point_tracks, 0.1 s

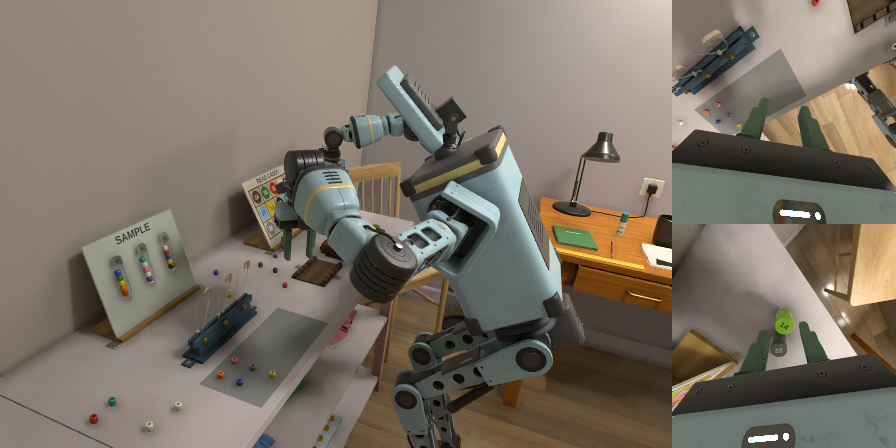R -29 -130 1897, -8 92 39, 76 -19 62, 42. L -86 67 1130, -9 92 38, 92 -7 40, 42. Base. Camera 677, 8 -92 -38
0: (330.0, 159.4, 1.851)
1: (321.3, 190.7, 1.878)
2: (333.6, 188.3, 1.917)
10: (300.7, 203.3, 1.085)
11: (310.1, 250.9, 1.142)
12: (284.6, 253.6, 1.118)
base: (0.000, 0.000, 0.000)

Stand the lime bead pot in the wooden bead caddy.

0: (329.8, 162.0, 1.855)
1: (321.0, 193.1, 1.882)
2: (333.4, 190.7, 1.920)
